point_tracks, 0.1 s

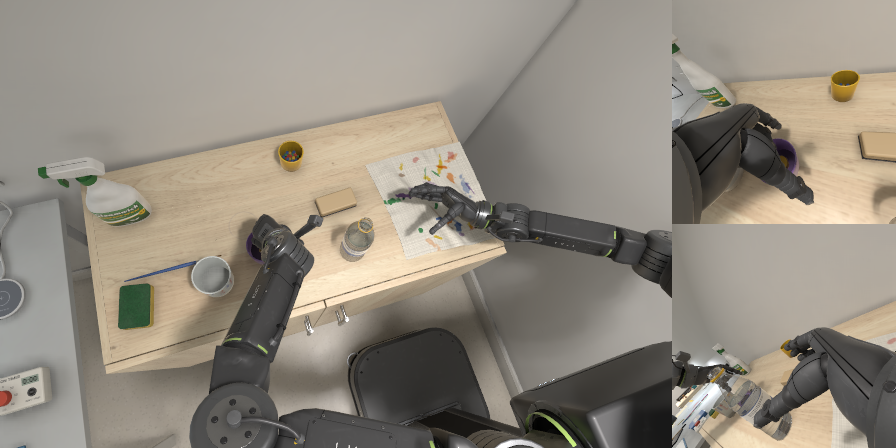R 195 -30 875, -93 36 -9, -37 -89 26, 81, tips 13 -10 103, 18 90 104, 3 89 105, -11 90 102, -23 86 87. L -118 14 865, 21 11 97, 82 53 -23, 60, tips 12 10 103, 12 -88 104, 5 -36 63, -9 -34 56, -18 -32 50. Camera 956, 10 -32 -94
0: (471.5, 190.6, 0.886)
1: (432.6, 229.9, 0.862)
2: (413.3, 189.7, 0.888)
3: (0.013, -0.010, 0.103)
4: (0.018, 0.090, 0.104)
5: (0.003, 0.089, 0.105)
6: (-0.011, 0.090, 0.102)
7: (-0.023, 0.086, 0.087)
10: (259.8, 223.7, 0.748)
11: (295.7, 239.2, 0.856)
12: (267.0, 219.7, 0.874)
13: (0.012, 0.010, 0.103)
14: (0.012, -0.088, 0.104)
15: (0.005, -0.036, 0.063)
16: (-0.009, -0.034, 0.056)
17: (-0.018, -0.032, 0.050)

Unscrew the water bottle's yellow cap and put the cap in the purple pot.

0: (471.5, 190.6, 0.886)
1: (432.6, 229.8, 0.862)
2: (413.3, 189.7, 0.888)
5: (0.003, 0.090, 0.105)
7: (-0.023, 0.088, 0.085)
10: (262.0, 228.9, 0.753)
11: (304.9, 240.5, 0.852)
12: (279.8, 217.3, 0.876)
15: (0.005, -0.036, 0.062)
16: (-0.009, -0.033, 0.056)
17: (-0.018, -0.033, 0.050)
